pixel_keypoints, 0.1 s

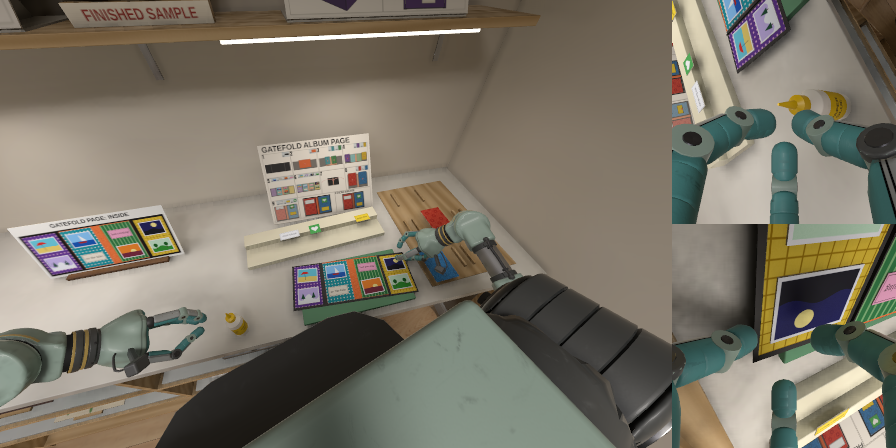R 231 101 775, -55 41 73, -78 -57 -27, 40, tips 0 -28 146, 24 14 146, -24 14 146. L -302 216 485, 60 11 79, 24 92 -31, 14, tips 0 15 147, 13 -7 147, -14 -7 147. Base. Head -29 49. Camera 686, 0 -66 -75

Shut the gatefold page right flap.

R596521488573548491559531488t500500500i500500500m500500500 L286672499i500500500m500501500
